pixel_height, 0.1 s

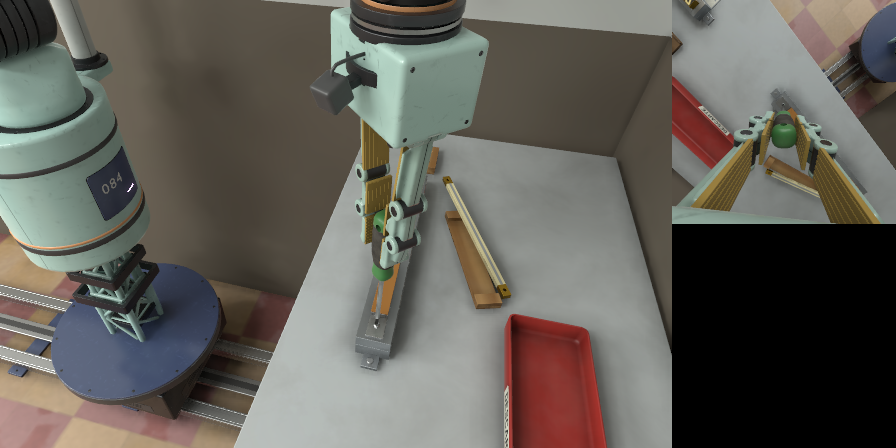R 55 378 385, 0 100 0, -45 0 89, 32. Camera 600, 0 68 73, 100 1 0

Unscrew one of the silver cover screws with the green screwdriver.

R384234224500542500468
